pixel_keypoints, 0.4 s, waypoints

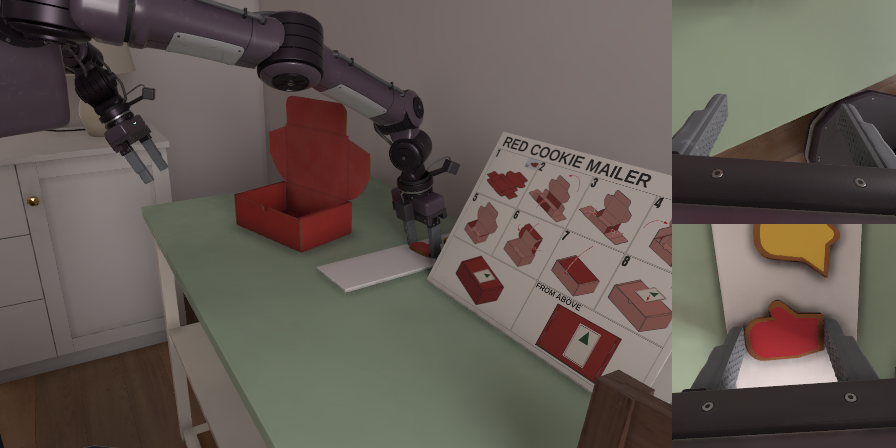R 179 43 1128, 19 87 46, 52 31 -79, 63. L -400 -117 1219, 48 82 31, -2 36 -93, 90. Base. Camera 475, 0 -93 -37

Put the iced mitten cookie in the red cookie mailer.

R579451499574521497599539501 L286349500311430500327410500 B500500500
